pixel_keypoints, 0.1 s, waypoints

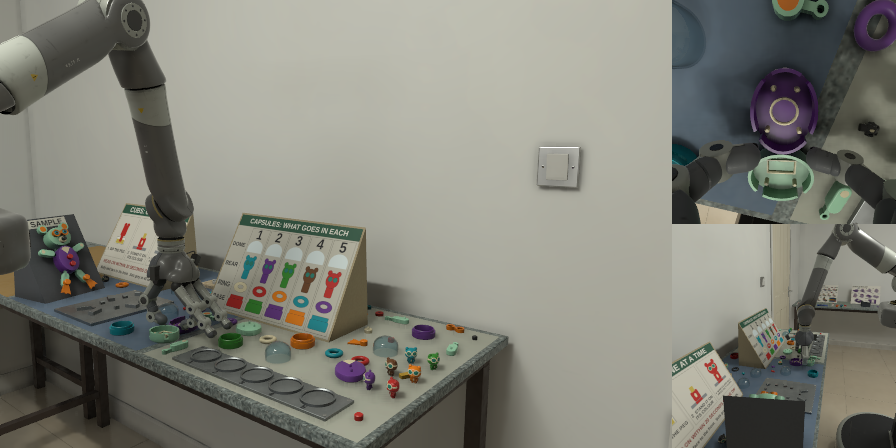R -372 233 1243, -1 99 14, 92 7 -38, 41, tips 0 -34 158, 30 125 157, 0 31 160, -30 125 157. Base. Camera 441, 1 -99 -15

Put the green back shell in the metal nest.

R337574500330647498347652501t500507500i500500500m500496500r500500500
